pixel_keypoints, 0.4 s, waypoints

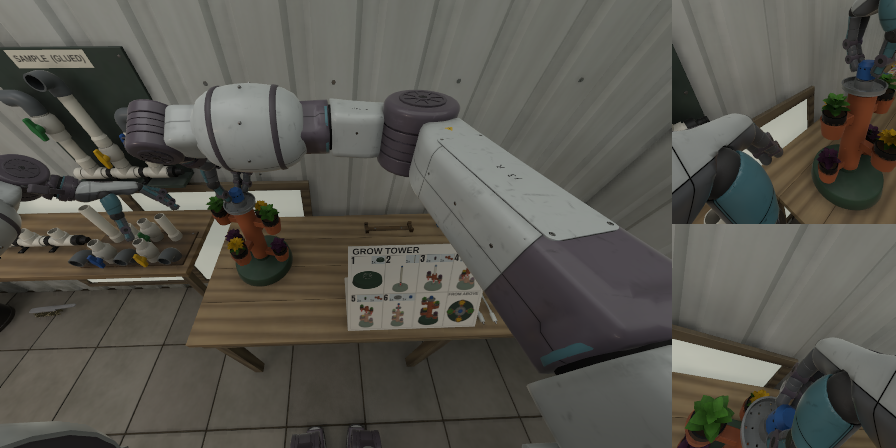R -288 -93 631, -1 67 74, 38 -69 62, 29, tips 23 32 154, 30 81 155, 6 82 154. L -560 -14 682, 38 75 55, -47 66 -58, 119, tips 22 14 152, 30 -130 154, 6 -130 154. Base. Camera 785, 0 -66 -75

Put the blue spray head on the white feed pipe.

R382392500393451520405448481t500515496i499489497m499496498 L281442498294515498337471499 B500500500
